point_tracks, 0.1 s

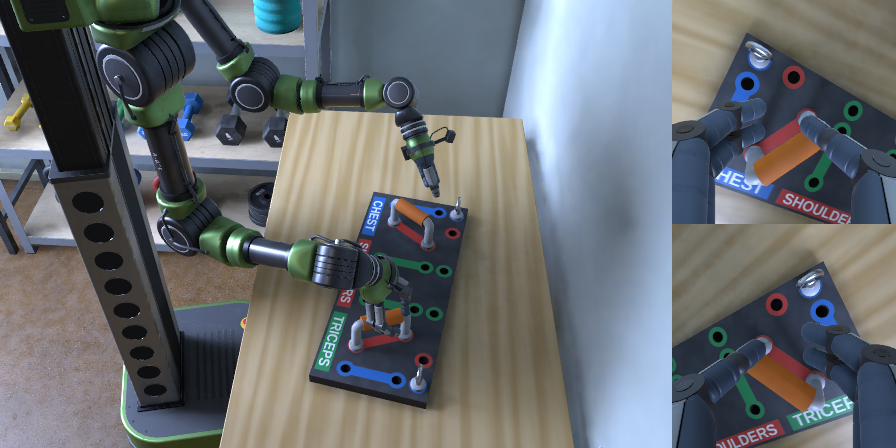R 123 189 1427, 37 72 59, -60 67 -44, 30, tips 0 -24 145, 12 23 146, -12 23 146. L 231 -90 1700, 34 71 62, 12 62 -78, 28, tips 0 22 145, 12 -23 146, -12 -23 146. Base. Camera 2122, -1 -70 -72
0: (376.6, 277.2, 1.356)
1: (403.7, 309.0, 1.438)
2: (389.6, 327.1, 1.416)
3: (0.000, -0.024, 0.145)
4: (0.012, 0.023, 0.146)
5: (-0.012, 0.023, 0.146)
10: (419.0, 145.7, 1.625)
11: (434.8, 190.9, 1.681)
12: (430.2, 179.1, 1.718)
13: (0.000, 0.022, 0.145)
14: (0.012, -0.023, 0.146)
15: (-0.012, -0.023, 0.146)
base: (0.000, 0.000, 0.000)

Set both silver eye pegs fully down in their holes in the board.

0: (383.7, 286.7, 1.346)
1: (411.0, 319.9, 1.423)
2: (394.8, 334.4, 1.411)
3: (0.000, -0.020, 0.144)
4: (0.012, 0.018, 0.146)
5: (-0.012, 0.019, 0.145)
10: (427.6, 143.9, 1.636)
11: (444.3, 187.6, 1.693)
12: (436.5, 179.1, 1.726)
13: (0.000, 0.020, 0.144)
14: (0.012, -0.021, 0.146)
15: (-0.012, -0.021, 0.146)
